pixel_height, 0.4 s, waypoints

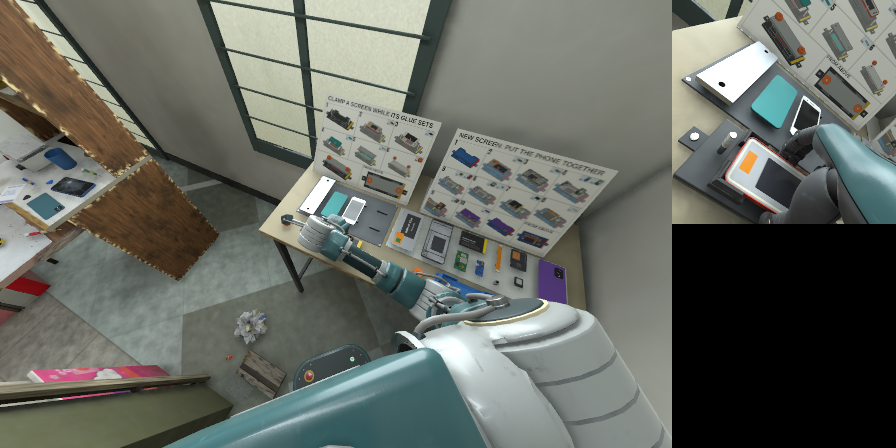R -17 665 372, 0 100 0, 43 0 90, 58, tips 15 8 124, 24 81 125, 6 81 125, -10 42 56, -22 42 51. Base. Head -18 57. Camera 691, 0 84 54, 100 0 0

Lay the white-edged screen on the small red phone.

R330236026500500500511t500496500i500507500m500507500r500499507l501498506
